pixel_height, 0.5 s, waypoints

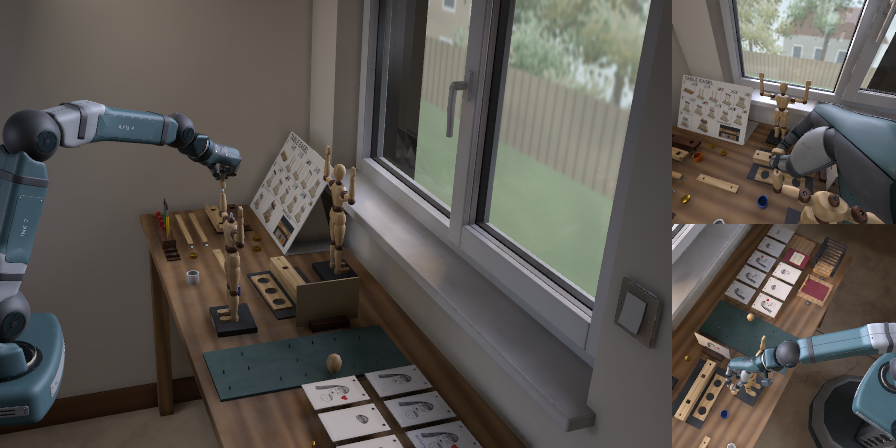R -257 640 1811, -15 81 57, 96 -1 27, 0, tips 15 38 124, 17 56 125, 7 45 62. Base. Camera 1004, 1 39 92, 100 -4 0

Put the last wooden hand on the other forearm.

R221177357t501508497i501492497m500500500 B500500500
